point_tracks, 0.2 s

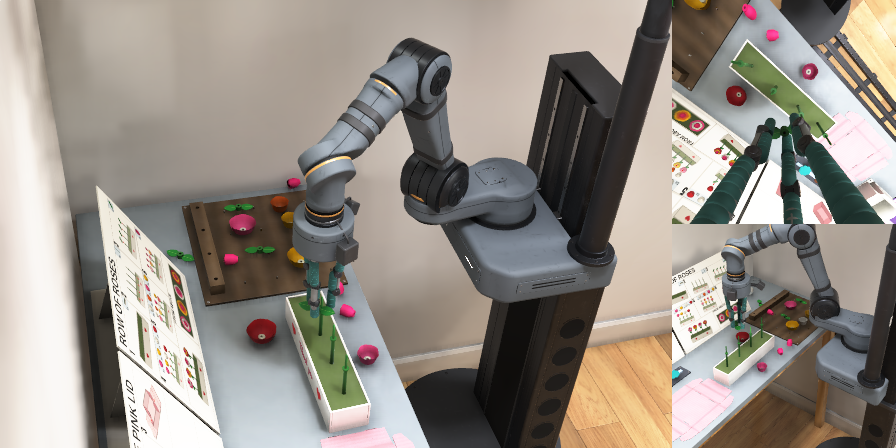R -30 138 1648, -5 77 64, 98 -8 18, 27. Base. Camera 1332, 5 -77 -63
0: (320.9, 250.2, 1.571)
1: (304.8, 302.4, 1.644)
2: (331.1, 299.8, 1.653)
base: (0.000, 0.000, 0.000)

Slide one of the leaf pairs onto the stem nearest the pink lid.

0: (338.8, 268.1, 1.533)
1: (323.6, 322.5, 1.603)
2: (346.2, 317.3, 1.615)
